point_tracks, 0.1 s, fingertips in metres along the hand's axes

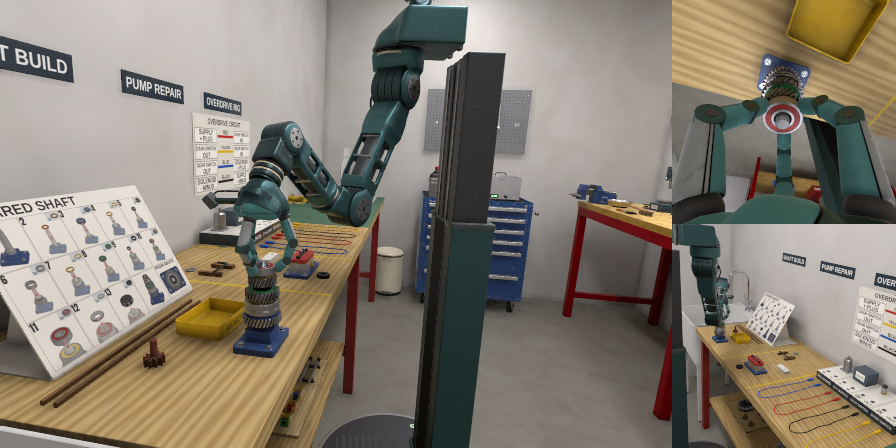R -140 77 753, -4 98 19, 39 -16 91, 39, tips 0 -28 151, 22 13 152, -26 15 151. Base. Camera 381, 4 -98 -19
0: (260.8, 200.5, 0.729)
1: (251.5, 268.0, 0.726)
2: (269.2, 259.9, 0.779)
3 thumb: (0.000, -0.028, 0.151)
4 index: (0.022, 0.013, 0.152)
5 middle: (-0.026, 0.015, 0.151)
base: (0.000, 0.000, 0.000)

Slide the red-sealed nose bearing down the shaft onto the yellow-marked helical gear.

0: (260.8, 200.6, 0.730)
1: (253.8, 267.0, 0.733)
2: (267.0, 261.0, 0.773)
3 thumb: (0.000, -0.002, 0.137)
4 index: (-0.010, -0.006, 0.128)
5 middle: (0.007, -0.004, 0.130)
